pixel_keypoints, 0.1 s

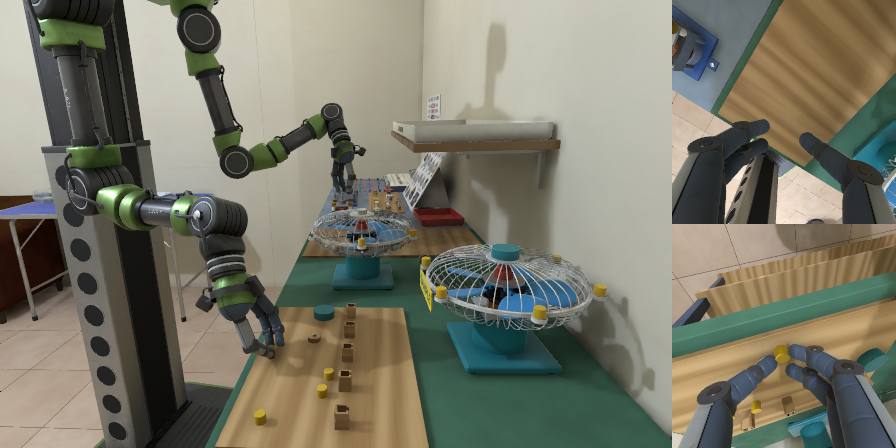R -113 209 703, 43 83 36, 14 -45 88, 10, tips 0 -16 146, 12 13 147, -12 8 147. L 28 -118 1320, 3 97 25, 45 21 -87, 32, tips 0 25 145, 12 -24 146, -12 -24 146. Base. Camera 407, -3 -97 -25

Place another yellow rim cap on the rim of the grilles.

R399598500432685503437670497t500503499i500498499m500497500 L506390500512447497503444503t500500500i500500500m500500500 B500500500
